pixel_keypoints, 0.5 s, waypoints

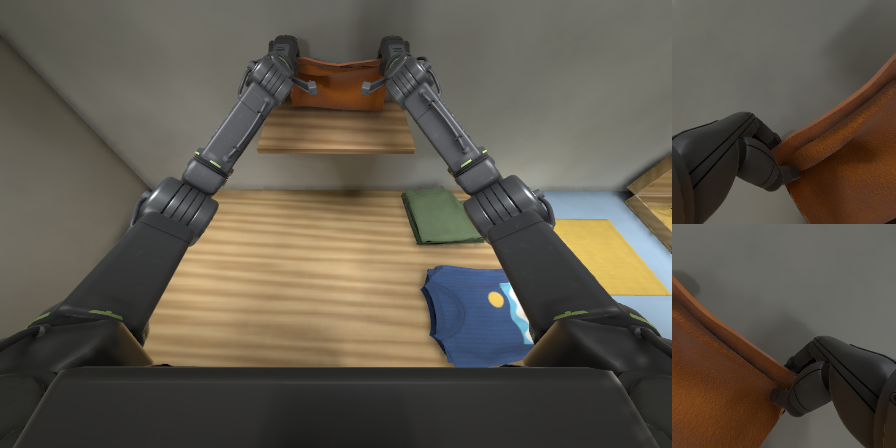R 117 -411 579, -5 -27 96, -4 -96 -27, 4, tips 12 28 103, 19 44 106, 6 45 108, -11 38 102, -23 74 92. L -102 -412 579, 6 -27 96, -5 96 27, 5, tips 13 -26 105, 17 -44 106, 5 -43 106, -10 -39 102, -23 -74 92. Base. Head 0 55. Camera 792, 0 -57 -82

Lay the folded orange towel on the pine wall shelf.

R556288523543330521543320529t504526488i497481491m498487493r500500500l501500500 L448287524460328521460319530t503469486i499519491m500509495r501504498l500500500 B500500500
